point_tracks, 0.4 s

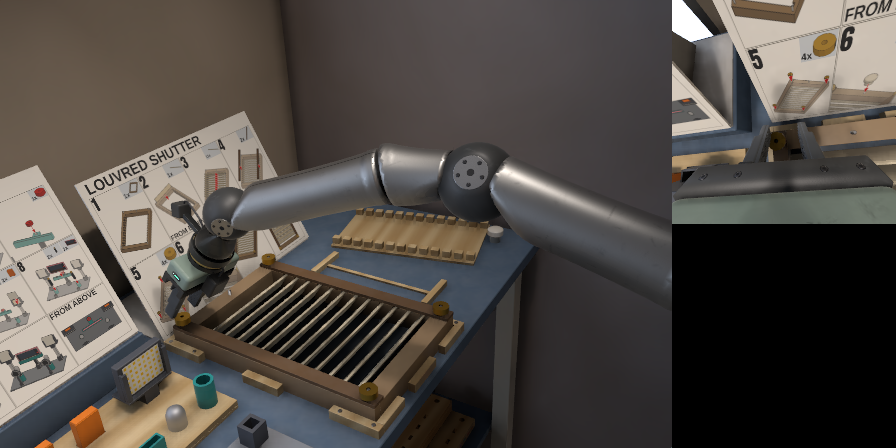R -254 133 1086, -44 67 60, 59 -29 75, 38. Base. Camera 1459, -8 -89 -45
0: (205.7, 257.3, 1.014)
1: (169.0, 310.0, 1.064)
2: (195.8, 296.4, 1.108)
base: (0.000, 0.000, 0.000)

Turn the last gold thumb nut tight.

0: (219.5, 256.9, 1.024)
1: (182.2, 310.5, 1.071)
2: (206.6, 296.4, 1.117)
